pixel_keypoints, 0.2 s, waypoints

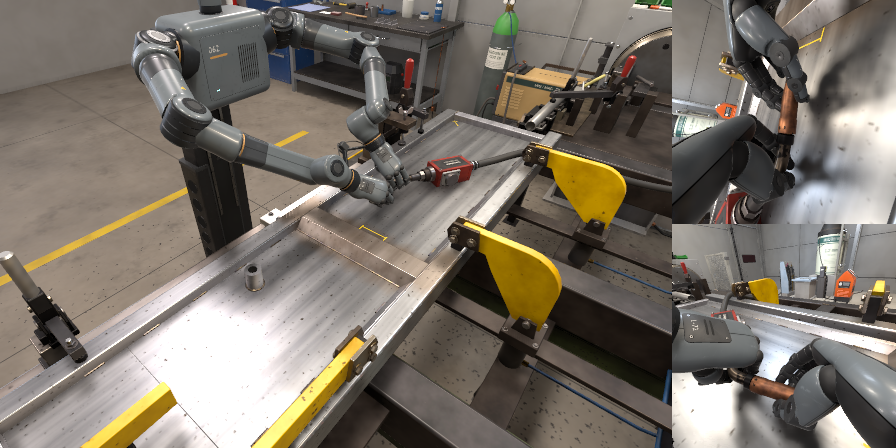R 128 -83 1150, 22 24 94, 93 23 -28, 15, tips 14 32 123, 25 68 126, 6 61 124, -14 43 56. L 181 -123 1224, 37 52 77, -47 -61 64, 1, tips 16 -36 123, 24 -54 123, 6 -54 124, -14 -63 122. Camera 787, 1 -78 -63

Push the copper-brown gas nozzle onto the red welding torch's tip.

R535435499534454500548459498t501493500i500505500m500506500r500499502 L543403497552436499558443494t500503499i500495500m500494499r500495500
